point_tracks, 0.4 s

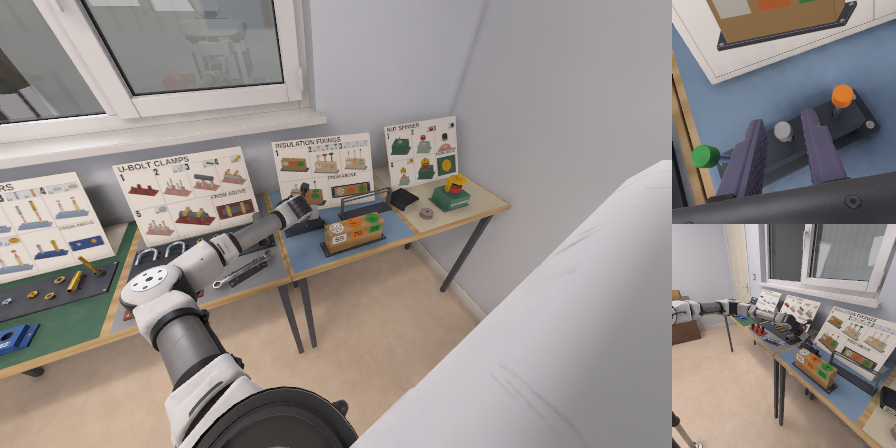R -125 -33 867, -8 5 100, 99 -8 8, 28. Base. Camera 641, 0 -73 -68
0: (300.3, 211.6, 0.748)
1: (296.3, 215.1, 0.865)
2: (308.9, 214.1, 0.869)
base: (0.000, 0.000, 0.000)

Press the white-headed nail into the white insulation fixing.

0: (300.4, 211.3, 0.748)
1: (300.1, 214.8, 0.866)
2: (305.3, 214.4, 0.868)
